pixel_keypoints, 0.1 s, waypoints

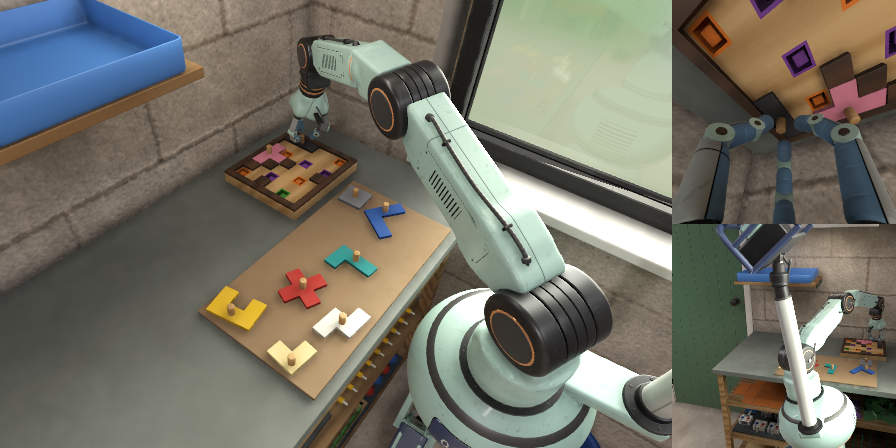R -84 -238 1190, -18 51 84, -97 -22 -8, 28, tips 0 -22 147, 19 11 146, -19 11 146. Base. Camera 737, 7 -72 -69

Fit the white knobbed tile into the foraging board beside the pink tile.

R476344419483402422464395428t500500500i500500500m500500500 B500500500
